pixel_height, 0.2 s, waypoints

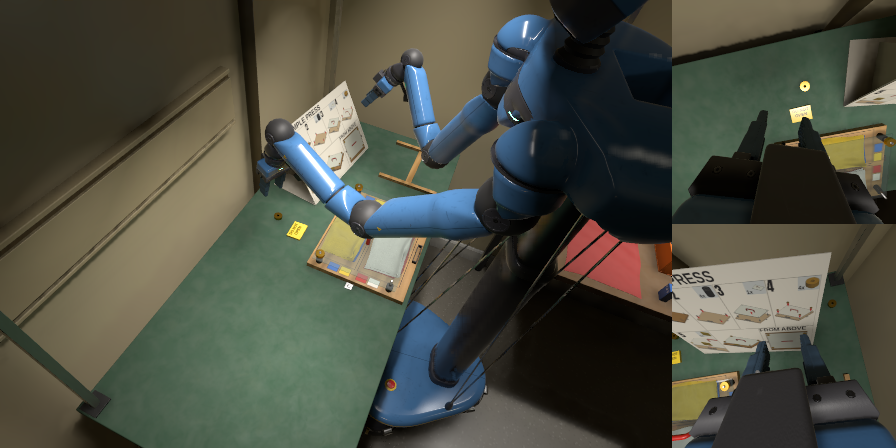R 196 813 1326, -51 83 22, 41 0 91, 45. L -117 863 880, -13 98 11, 71 1 70, 46. Base. Camera 1069, 7 75 65, 100 -9 0

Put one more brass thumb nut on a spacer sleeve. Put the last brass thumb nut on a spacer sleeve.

R372090266501497502500 L271179219499503499500 B500500500
